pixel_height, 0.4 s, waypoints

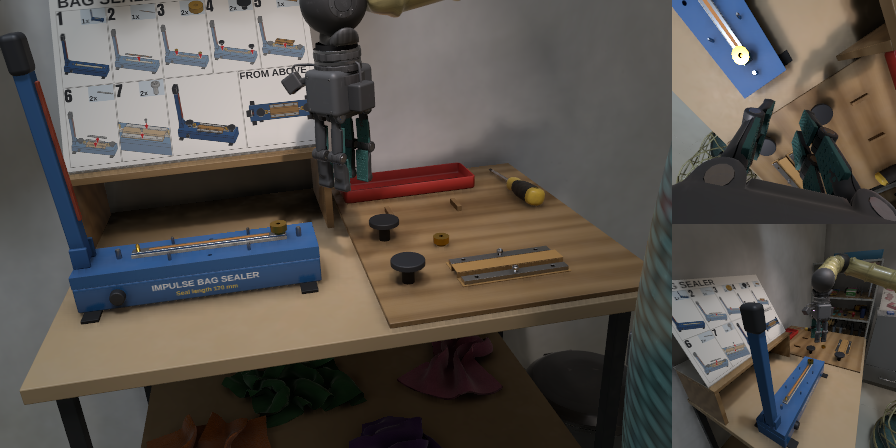R -8 287 851, 0 100 1, 66 -1 75, 35. Base. Camera 435, -3 40 92, 100 7 0

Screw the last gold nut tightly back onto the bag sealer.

R402187110500425499500 B500500500
